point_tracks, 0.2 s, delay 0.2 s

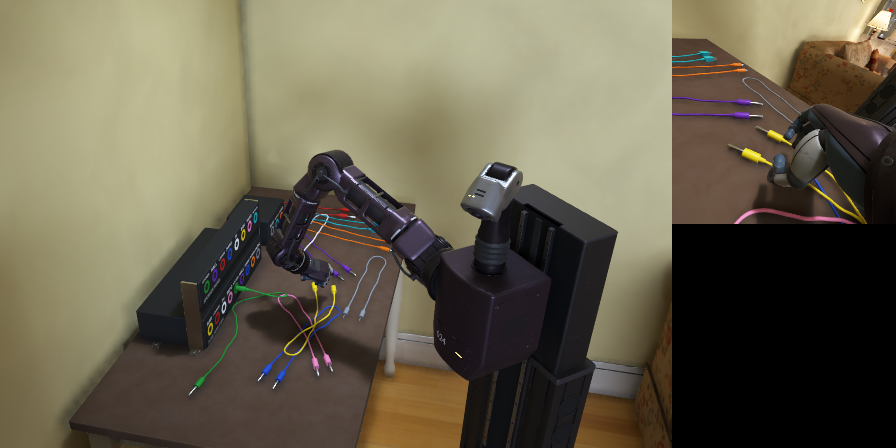R -55 154 1780, -7 58 81, 99 -5 12, 14, tips 14 21 90, 14 58 92, 6 37 63, -9 34 56, -18 33 50. Base. Camera 1054, 1 -88 -48
0: (317.1, 255.3, 1.683)
1: (309.1, 279.0, 1.778)
2: (321.3, 278.3, 1.782)
3: (0.014, 0.021, 0.090)
4: (0.014, 0.058, 0.092)
5: (0.006, 0.037, 0.063)
6: (-0.009, 0.034, 0.056)
7: (-0.018, 0.033, 0.050)
base: (0.000, 0.000, 0.000)

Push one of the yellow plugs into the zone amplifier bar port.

0: (316.5, 257.1, 1.708)
1: (308.4, 280.4, 1.803)
2: (320.4, 279.6, 1.807)
4: (0.014, 0.058, 0.091)
7: (-0.018, 0.033, 0.049)
